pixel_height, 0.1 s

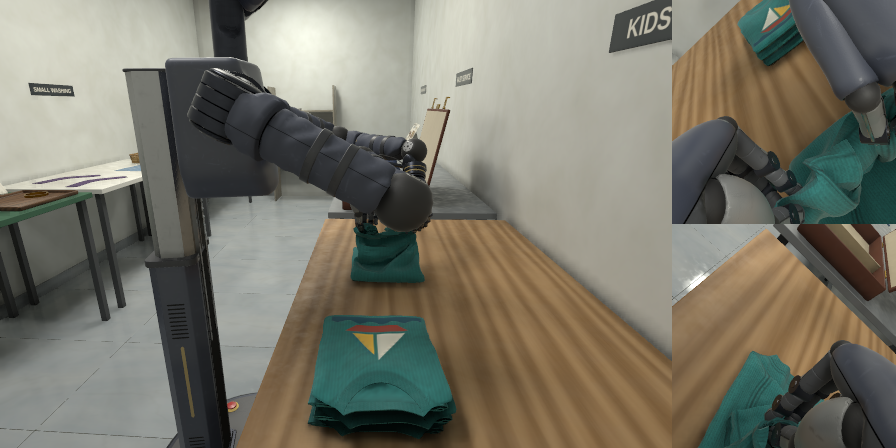R 62 322 1011, 5 100 0, 9 0 100, 0, tips 14 39 124, 21 51 126, 5 51 125, -13 47 122, -28 49 109. L 195 321 1000, 0 100 0, 9 0 100, 1, tips 15 -35 124, 22 -52 126, 2 -50 125, -13 -47 122, -28 -49 109. Base. Camera 443, 0 29 96, 100 2 0

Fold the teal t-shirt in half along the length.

R359226120500500500501t507538479i498478490m500490495r500500500l500500500 L408227120500500500499t505462480i497525487m503510494r500500500l500500500 B500500500
